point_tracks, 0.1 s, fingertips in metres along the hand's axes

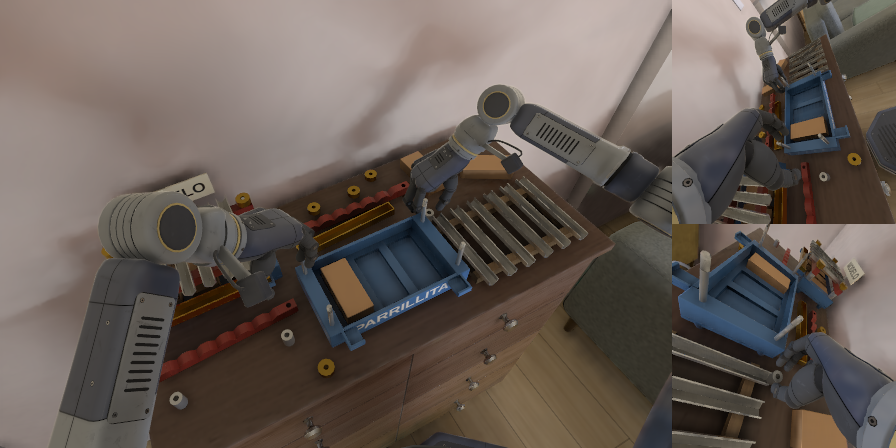R 192 -33 842, 7 63 78, -96 26 -12, 26, tips 15 26 124, 24 67 125, 6 68 125, -10 40 66, -21 39 59. L -70 71 584, 7 62 78, -67 61 -43, 56, tips 15 -11 125, 24 -82 125, 6 -82 126, -10 -40 66, -21 -39 59. Base. Camera 1588, -7 -62 -78
0: (436.1, 163.4, 0.748)
1: (439.5, 203.9, 0.844)
2: (418.4, 209.7, 0.839)
3 thumb: (0.015, 0.026, 0.124)
4 index: (0.024, 0.067, 0.125)
5 middle: (0.006, 0.068, 0.125)
6 ring: (-0.010, 0.040, 0.066)
7 little: (-0.021, 0.039, 0.059)
10: (269.9, 219.5, 0.490)
11: (266.1, 291.2, 0.567)
12: (304.6, 255.6, 0.600)
13 thumb: (0.015, -0.011, 0.125)
14 index: (0.024, -0.082, 0.125)
15 middle: (0.006, -0.082, 0.126)
16 ring: (-0.010, -0.040, 0.066)
17 little: (-0.021, -0.039, 0.059)
base: (0.000, 0.000, 0.000)

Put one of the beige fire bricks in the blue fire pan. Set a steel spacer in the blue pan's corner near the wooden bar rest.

0: (435.6, 167.8, 0.757)
1: (438.9, 207.2, 0.853)
2: (418.0, 212.9, 0.848)
3 thumb: (0.015, 0.027, 0.125)
4 index: (0.024, 0.067, 0.126)
5 middle: (0.006, 0.067, 0.126)
10: (270.0, 219.3, 0.491)
11: (266.3, 290.9, 0.568)
12: (304.7, 255.5, 0.600)
